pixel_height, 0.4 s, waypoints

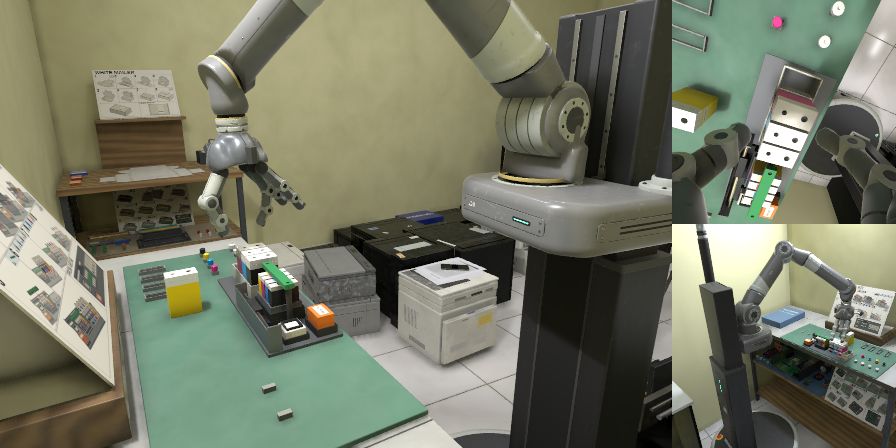R -194 241 871, 2 100 1, 72 -2 69, 65, tips 0 -45 175, 30 125 157, 0 43 178, -30 125 157. Camera 394, -1 28 96, 100 3 0

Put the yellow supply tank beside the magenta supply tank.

R225223156500410500501t500499500i500500500m500501500
